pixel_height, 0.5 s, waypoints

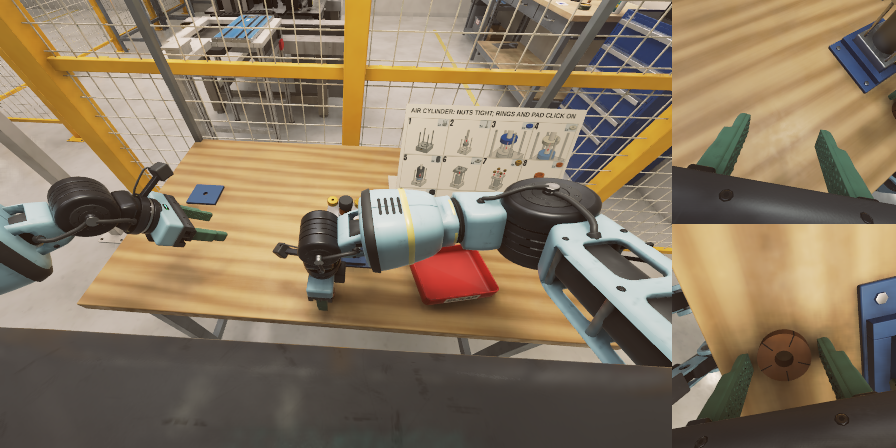R -26 544 236, 0 100 0, 8 0 100, 64. L -272 434 338, 48 77 42, 66 0 -75, 64. Base. Camera 558, 0 78 62, 100 0 0

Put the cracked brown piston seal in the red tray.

R324289015500500500492 L212225125
